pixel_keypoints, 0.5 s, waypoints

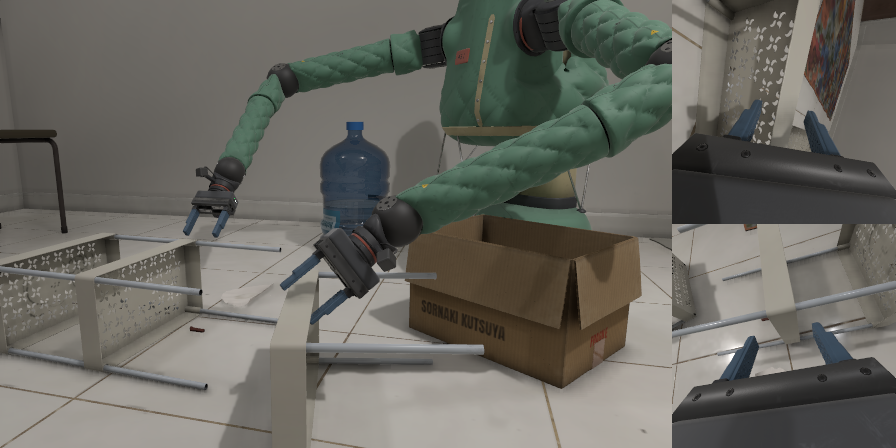R -349 18 1278, -23 79 -57, -95 -5 31, 76. L -56 123 787, -76 61 -21, -60 -79 -13, 60. Camera 461, -1 -98 -19

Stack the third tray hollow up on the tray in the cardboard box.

R382457500 L522545501451584500480642501
